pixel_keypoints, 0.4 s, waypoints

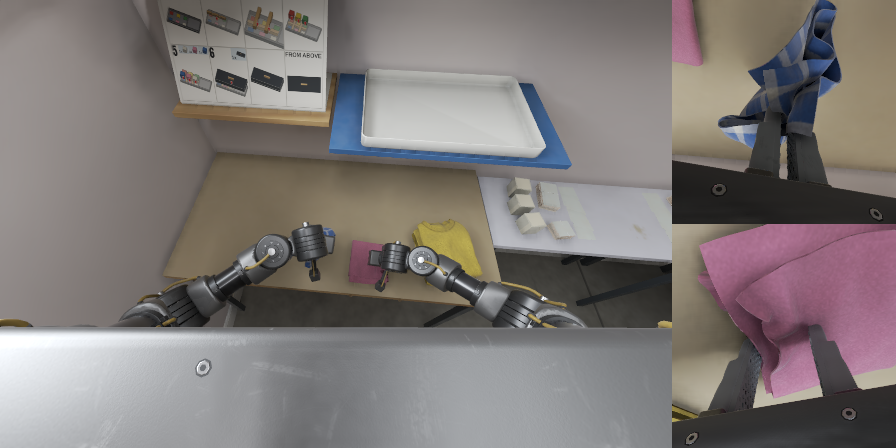R 156 131 899, -3 18 98, -99 -14 0, 41. L -61 54 784, -1 5 100, -99 -16 0, 7. Base. Head 0 60. Camera 1621, 0 -50 -87

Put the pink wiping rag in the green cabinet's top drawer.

R548552503547555503533552503 L476526501476524501483525501 B500500500
